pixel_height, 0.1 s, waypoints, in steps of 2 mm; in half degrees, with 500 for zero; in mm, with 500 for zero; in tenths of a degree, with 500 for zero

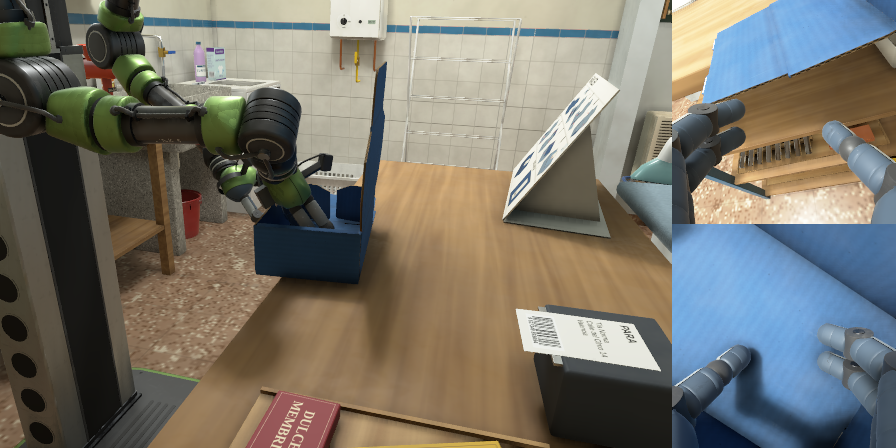R -24 323 727, 41 90 15, 48 -7 -87, 50, tips 0 -34 145, 12 33 147, -12 33 146. L -98 358 989, 89 45 -11, -33 44 -84, 58, tips 0 38 146, 12 -37 147, -12 -37 147. Base. Camera 1206, 1 37 93, 100 -3 0

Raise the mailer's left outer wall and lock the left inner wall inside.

R314249435501500501505t500495501i500500500m500501501 L286212418496505492501t500500500i500500500m500500500 B500501500
